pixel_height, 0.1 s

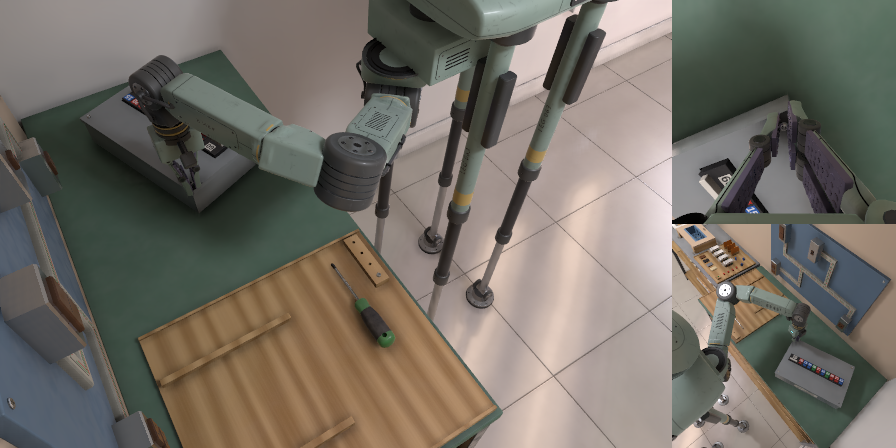R -302 828 731, 0 100 0, -88 0 -48, 7. Base. Camera 923, -1 80 60, 100 1 0

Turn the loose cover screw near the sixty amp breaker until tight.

R189180096500508500493
